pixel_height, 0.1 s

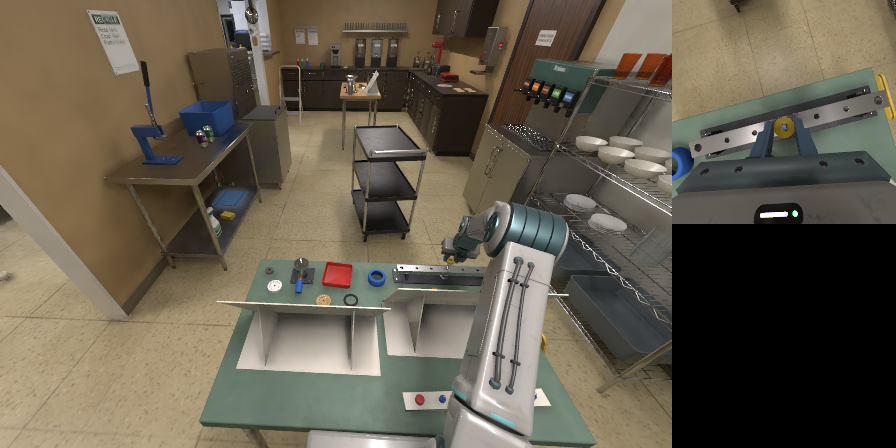R 429 686 686, 8 92 38, 97 1 -22, 29. Base. Camera 795, 0 61 80, 100 0 0

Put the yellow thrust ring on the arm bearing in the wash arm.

R449261094500500500471 B500500500
